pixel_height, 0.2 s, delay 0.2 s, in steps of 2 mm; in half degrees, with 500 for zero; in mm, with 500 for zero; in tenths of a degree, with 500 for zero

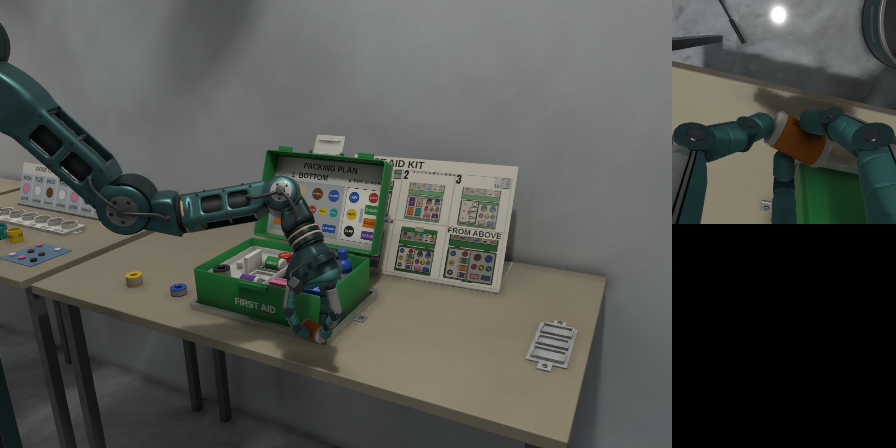R -45 512 908, 3 100 -4, -69 5 72, 29, tips 0 -19 152, 20 12 154, -23 13 154. Base. Camera 1391, -1 33 94, 100 3 0

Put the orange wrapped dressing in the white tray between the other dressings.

R313319445501502500485t500502499i496498499m503497499 B500500499
